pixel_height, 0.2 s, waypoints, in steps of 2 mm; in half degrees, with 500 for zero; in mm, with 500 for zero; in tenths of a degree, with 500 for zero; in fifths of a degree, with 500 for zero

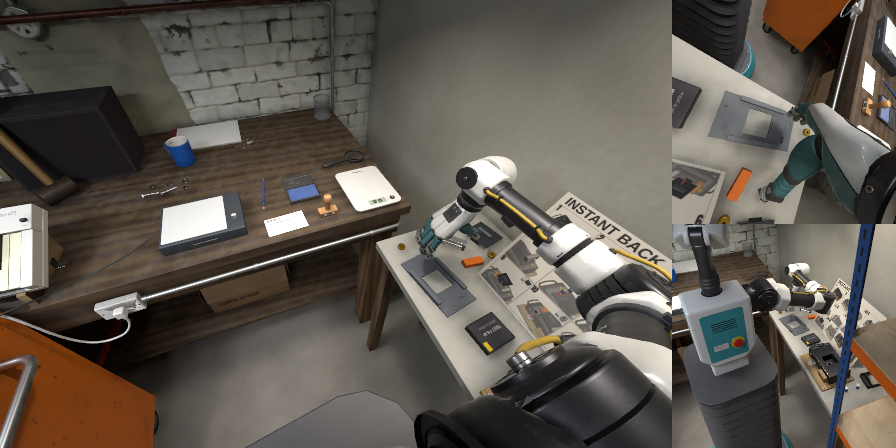R 303 574 472, 33 94 10, -92 35 -19, 96, tips 15 -20 118, 21 114 120, 4 115 121, -13 115 117, -28 112 97. Base. Head -26 46. Camera 1537, 0 72 69, 100 0 0

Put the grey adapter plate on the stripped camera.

R445253471492489513500t500500500m500500500r500501500l500501500 E502500
